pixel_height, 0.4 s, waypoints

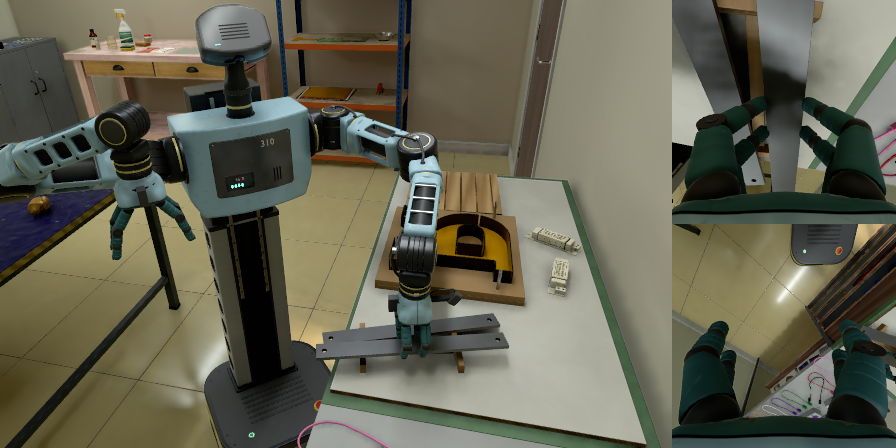R -358 478 788, 0 100 0, 90 0 44, 112, tips 19 -66 131, 19 66 131, -19 66 131, -19 -66 131. L 130 724 755, 0 100 0, 5 0 -100, 33, tips 19 25 130, 19 -24 131, -19 -24 131, -19 25 131. Base. Camera 794, -2 50 86, 100 3 0

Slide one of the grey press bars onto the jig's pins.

R151238315500500500500r500500500 L421308132500488500485t500471487i500543475m500543475r500456474 B500500500
